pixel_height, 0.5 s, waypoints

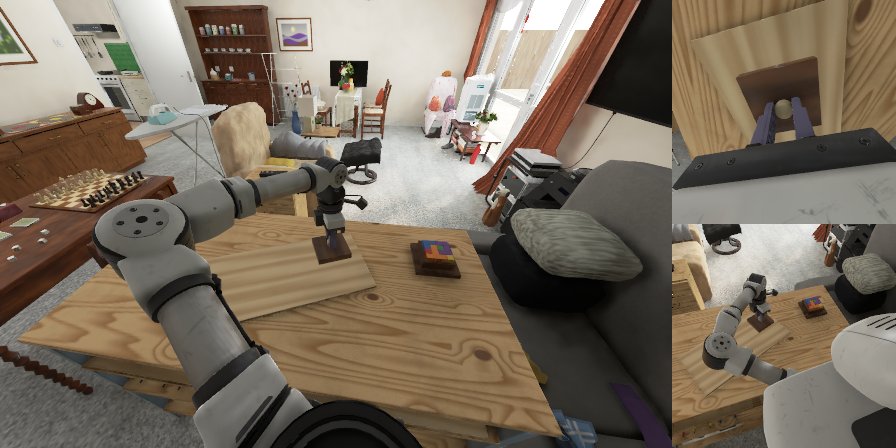R -15 463 491, -1 100 -1, 28 0 -96, 23. Base. Camera 574, 0 63 78, 100 0 0

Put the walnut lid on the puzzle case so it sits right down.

R390239107500525500494
